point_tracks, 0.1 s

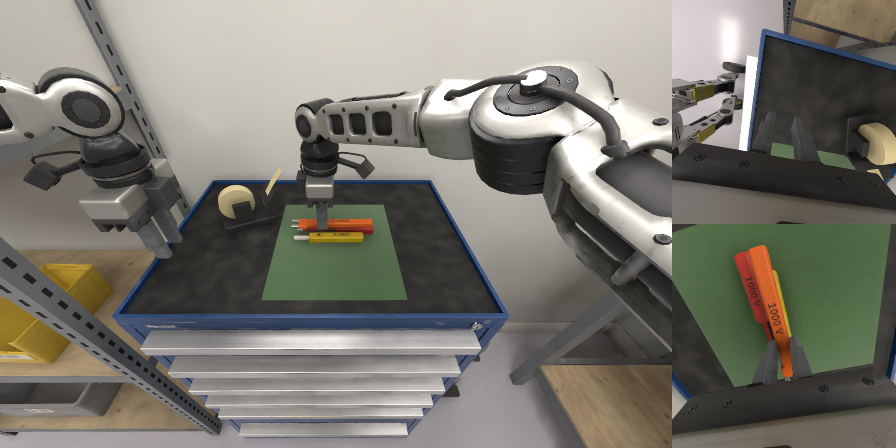R -29 -9 541, 0 76 64, 1 64 -76, 17. L -270 31 399, 0 77 64, 0 -64 77, 24. Base. Head 0 40. Camera 403, 0 -77 -64
0: (319.5, 169.1, 0.463)
1: (321.9, 213.7, 0.555)
2: (321.3, 224.5, 0.527)
10: (126.7, 176.0, 0.322)
11: (173.7, 233.1, 0.416)
12: (159.6, 252.3, 0.382)
base: (0.000, 0.000, 0.000)
head: (0.000, 0.700)

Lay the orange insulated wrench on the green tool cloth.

0: (319.6, 176.2, 0.473)
1: (321.5, 220.3, 0.561)
2: (321.0, 228.6, 0.539)
10: (127.2, 176.0, 0.322)
11: (173.9, 233.1, 0.416)
12: (159.9, 252.4, 0.382)
